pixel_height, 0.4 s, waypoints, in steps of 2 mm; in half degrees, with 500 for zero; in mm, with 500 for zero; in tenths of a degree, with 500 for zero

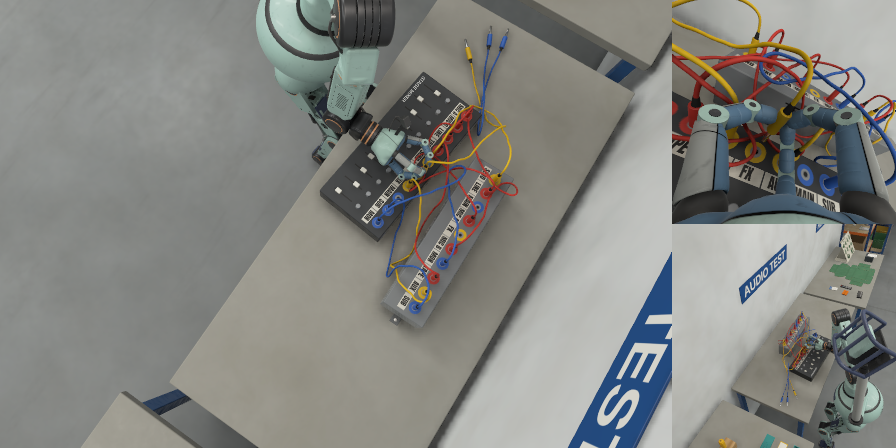R 223 1171 378, 83 15 -53, -54 2 -84, 8, tips 0 -16 132, 8 8 130, -5 8 131. Base. Camera 2143, 0 98 21, 100 0 0

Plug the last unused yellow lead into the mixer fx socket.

R422170484505493506492t500512493i491492492m509490490
